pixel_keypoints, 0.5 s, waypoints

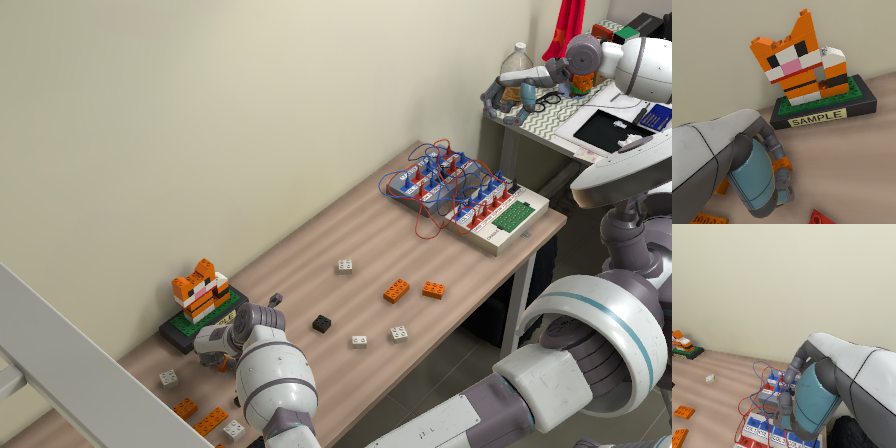R 400 -250 2151, -37 90 25, -75 -44 49, 7, tips 24 39 133, 26 78 135, 9 54 93. L -251 316 1949, 3 68 74, 96 19 -21, 2, tips 24 -40 133, 27 -71 135, 9 -54 80. Camera 1560, -1 -73 -68

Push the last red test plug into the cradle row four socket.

R681279500666351499655343501t501500500i500500500m499500501 L380660497390708498383706497t501495498i501505498m500498499
